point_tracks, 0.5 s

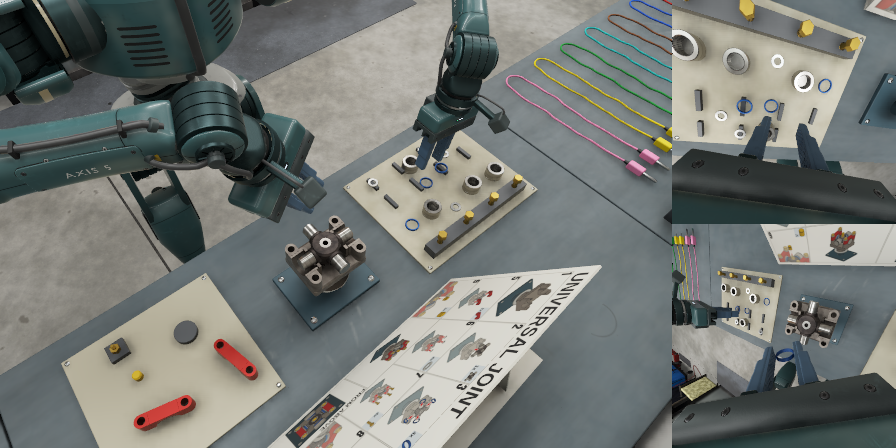R -36 -40 596, 38 24 89, -37 92 -9, 26. L 177 -124 841, -15 63 76, -78 41 -48, 36. Base. Camera 716, 1 -55 -83
0: (259.8, 159.3, 0.489)
1: (314.2, 177.1, 0.598)
2: (301.1, 208.6, 0.594)
10: (451.2, 103.6, 0.749)
11: (419.1, 161.8, 0.827)
12: (439.1, 151.9, 0.854)
base: (0.000, 0.000, 0.000)

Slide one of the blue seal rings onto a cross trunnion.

0: (251.3, 188.0, 0.492)
1: (300.6, 225.0, 0.597)
2: (271.0, 234.6, 0.601)
10: (459.3, 108.5, 0.795)
11: (435.2, 160.8, 0.885)
12: (454.9, 148.0, 0.904)
